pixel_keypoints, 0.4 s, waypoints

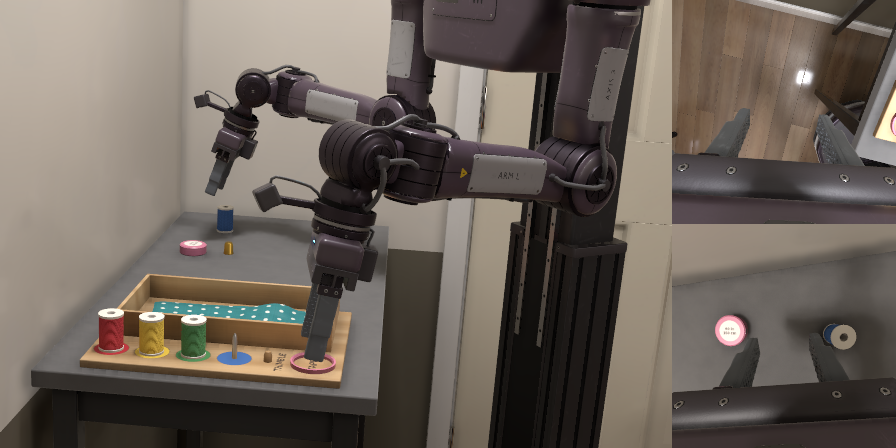R -237 -76 1831, -38 88 27, 13 -24 96, 52. L -25 126 1026, -23 96 16, -8 -18 98, 70. Base. Camera 522, 6 -97 -26

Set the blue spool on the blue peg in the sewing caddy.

R402367539375452542387441540 L502513500 B500500500
